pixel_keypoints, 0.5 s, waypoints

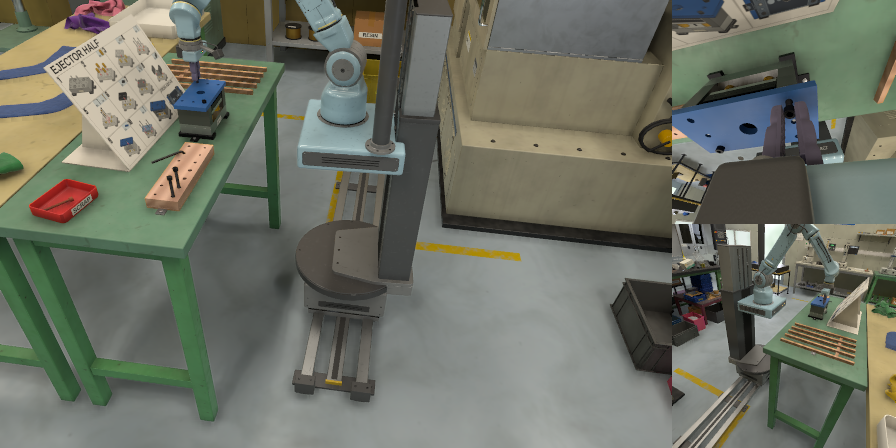R -438 -461 1551, -5 77 64, 13 -63 77, 11. Base. Camera 1597, 4 -77 -63

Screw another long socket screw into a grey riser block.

R354222501357284497362276504 B500500500
